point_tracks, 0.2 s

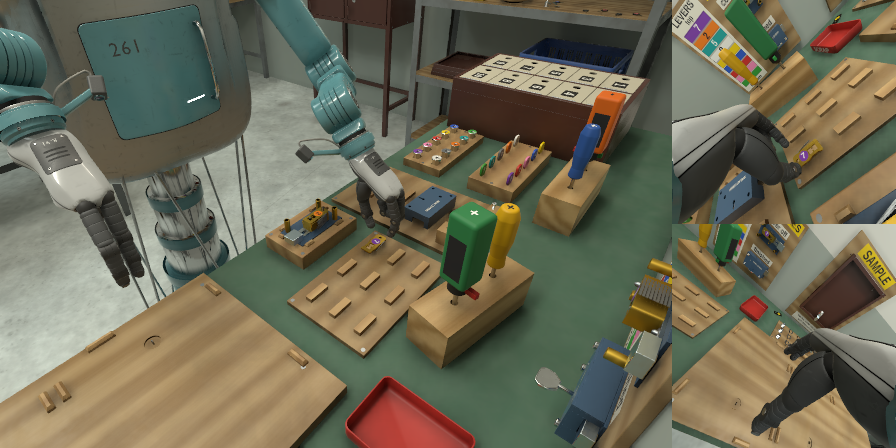R -264 25 490, 3 79 61, 67 44 -60, 96, tips 15 -12 123, 21 106 124, 4 106 125. L 81 5 755, 7 81 59, -74 -35 57, 16, tips 15 -25 124, 15 -70 125, 6 -43 74. Base. Camera 1317, -3 -79 -61
0: (68.2, 153.8, 0.417)
1: (96.0, 222.6, 0.525)
2: (129.6, 269.2, 0.455)
3: (0.015, -0.012, 0.123)
4: (0.021, 0.106, 0.124)
5: (0.004, 0.106, 0.125)
10: (379.0, 167.4, 0.684)
11: (371.3, 222.2, 0.765)
12: (387.4, 229.3, 0.744)
13: (0.015, -0.025, 0.124)
14: (0.015, -0.070, 0.125)
15: (0.006, -0.043, 0.074)
base: (0.000, 0.000, 0.000)

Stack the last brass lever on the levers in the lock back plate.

0: (67.9, 154.0, 0.416)
1: (95.8, 222.7, 0.525)
2: (129.4, 269.4, 0.455)
10: (378.7, 174.2, 0.692)
11: (371.1, 227.7, 0.773)
12: (387.2, 234.9, 0.752)
14: (0.015, -0.069, 0.125)
